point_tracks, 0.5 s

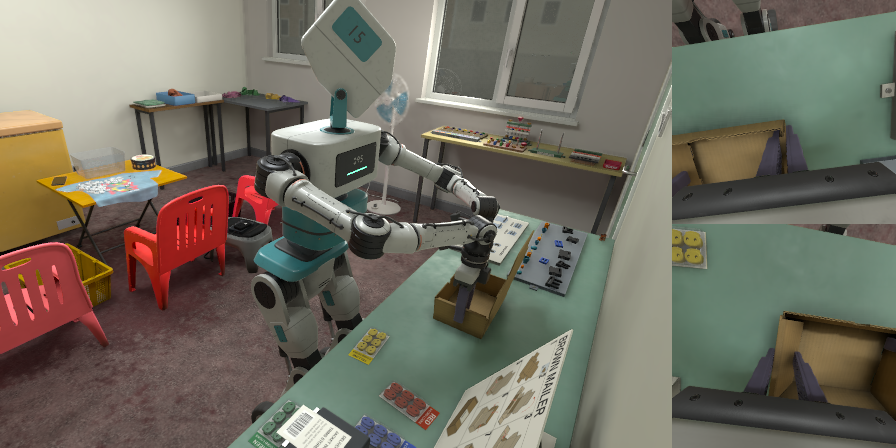R 348 248 1123, -5 90 44, 57 -34 75, 34. L 426 181 1312, -5 90 44, 58 -33 74, 8. Base. Camera 1520, 5 -90 -44
0: (468.9, 276.1, 1.071)
1: (457.2, 317.6, 1.103)
2: (464.0, 307.8, 1.143)
10: (474.4, 246.6, 1.259)
11: (468.5, 277.1, 1.322)
12: (465.5, 280.9, 1.301)
base: (0.000, 0.000, 0.000)

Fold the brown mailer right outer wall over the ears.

0: (466.7, 282.9, 1.078)
1: (457.4, 320.6, 1.124)
2: (460.0, 316.9, 1.139)
10: (474.3, 246.5, 1.260)
11: (468.0, 277.6, 1.319)
12: (465.9, 280.4, 1.304)
